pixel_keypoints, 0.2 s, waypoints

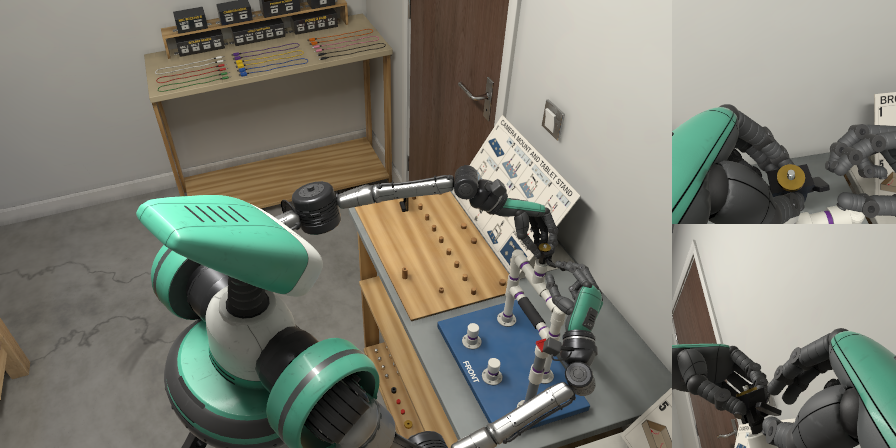R 459 103 1273, -30 -55 78, 63 -73 -28, 18, tips 15 30 124, 24 63 126, 6 63 125, -10 40 66, -21 39 60. L 444 55 1309, 36 93 6, -92 37 -15, 15, tips 14 -31 124, 19 -61 125, 4 -62 125, -12 -54 122, -28 -57 109. Base. Camera 1298, -7 -75 -66

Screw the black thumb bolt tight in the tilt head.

R752629498714585504724560496t500499500r500500499l500500500 L686460501701540502709535500t503466484i501522490m501514493r500499500l500500500 B500500500
